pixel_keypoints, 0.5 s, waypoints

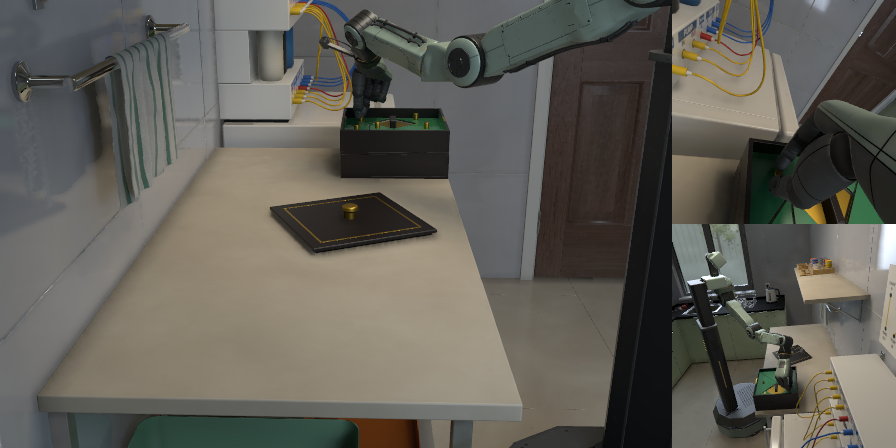R 66 -288 1987, -15 88 45, 46 -34 82, 3, tips 19 40 149, 22 71 150, 8 54 76, -13 52 67. Base. Camera 1332, 0 -94 -34

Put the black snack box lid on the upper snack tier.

R532251478521324471527319482t500485500i498517500m500497510r500498509 B500500500
